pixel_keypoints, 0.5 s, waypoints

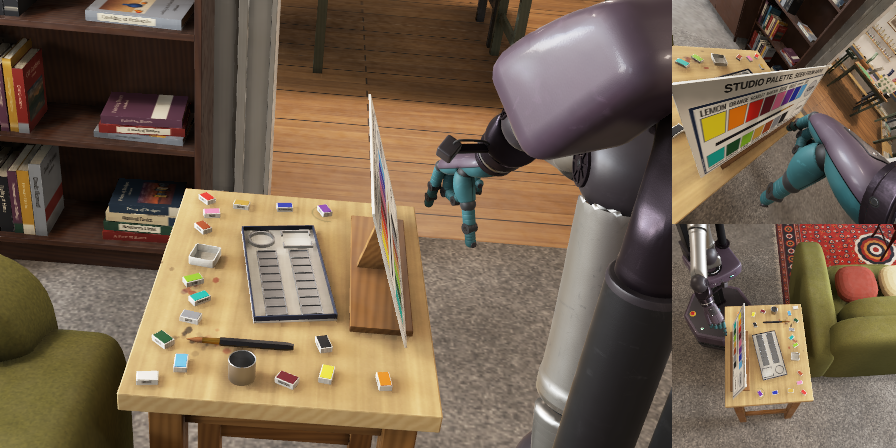R 168 -8 1248, -9 85 52, -42 -50 75, 72, tips 15 -12 123, 16 105 124, 6 43 75, -10 40 66, -21 39 60. Base. Camera 818, 9 -85 -52

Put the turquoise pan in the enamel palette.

R600351485594476495582448478t500524490i500474486m500500500r500500500l500500501
